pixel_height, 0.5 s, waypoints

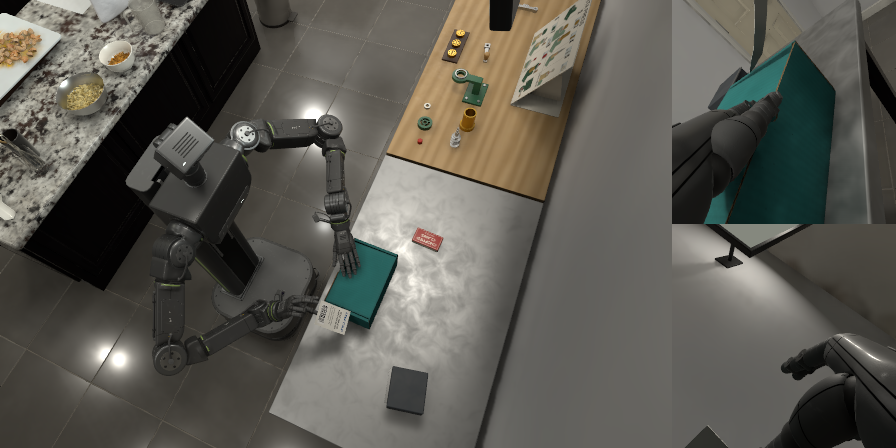R -176 1332 369, 98 7 -16, 9 -99 12, 81, tips 12 -8 104, 19 86 105, 5 89 106, -8 34 55, -18 32 50. L -102 1478 583, 4 99 -16, -17 16 97, 28, tips 47 -87 63, 22 -122 79, 3 -133 81, -15 -124 79, -33 -104 71. Base. Camera 1549, -8 90 43, 100 9 0

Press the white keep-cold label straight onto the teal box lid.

R315306216t501496498i500503499m500500500r500500500l500500500 L343242136505495502498t500500500i500501501m500503504r500503504l500500500 B500500500
